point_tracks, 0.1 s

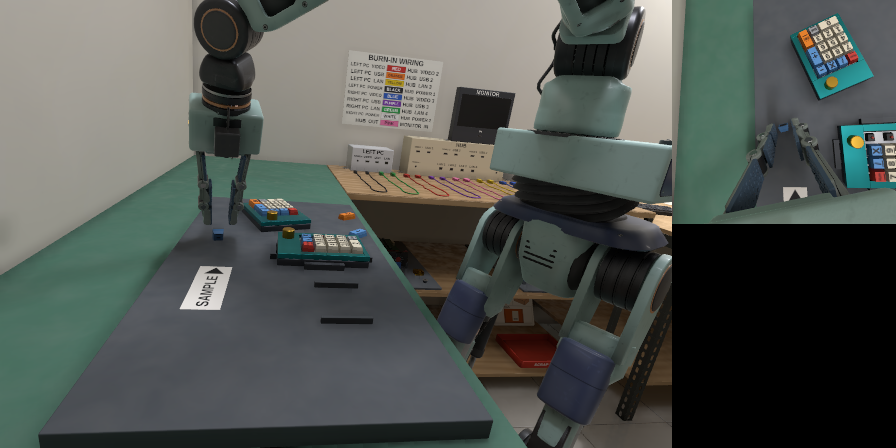R -188 -22 631, -22 77 60, 94 0 35, 27. Camera 253, 10 -95 -29
0: (223.3, 143.8, 0.559)
1: (204.6, 209.2, 0.623)
2: (234.3, 209.6, 0.639)

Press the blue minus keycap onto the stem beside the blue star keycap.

0: (224.3, 151.8, 0.545)
1: (204.8, 210.3, 0.620)
2: (234.6, 210.7, 0.636)
